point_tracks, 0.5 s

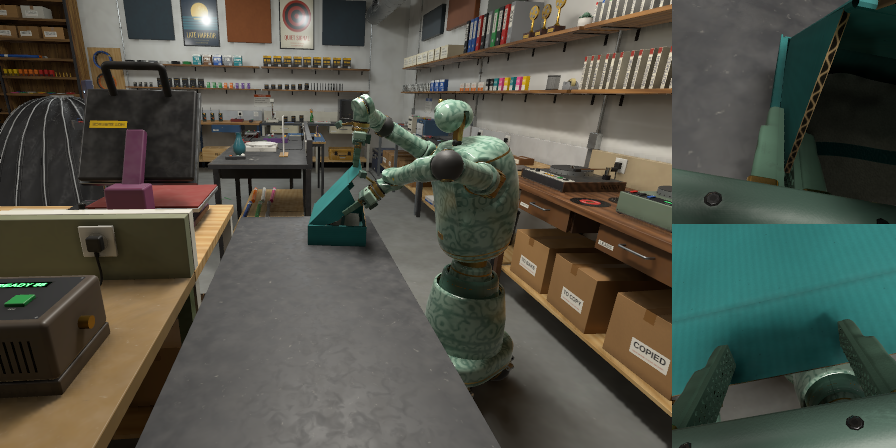R 77 -241 1505, -12 94 33, 2 -33 94, 80. L 38 -45 1431, -80 56 22, 7 -28 96, 3. Base. Camera 1349, 2 -95 -32
0: (358.8, 129.9, 1.466)
1: (354.9, 163.5, 1.458)
2: (354.3, 159.0, 1.553)
10: (371.8, 192.1, 1.405)
11: (345.4, 210.0, 1.442)
12: (345.2, 211.6, 1.420)
base: (0.000, 0.000, 0.000)

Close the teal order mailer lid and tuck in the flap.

0: (358.9, 130.0, 1.464)
1: (355.2, 163.8, 1.457)
2: (354.6, 159.0, 1.551)
10: (372.0, 192.3, 1.405)
11: (345.7, 209.2, 1.455)
12: (345.1, 212.6, 1.407)
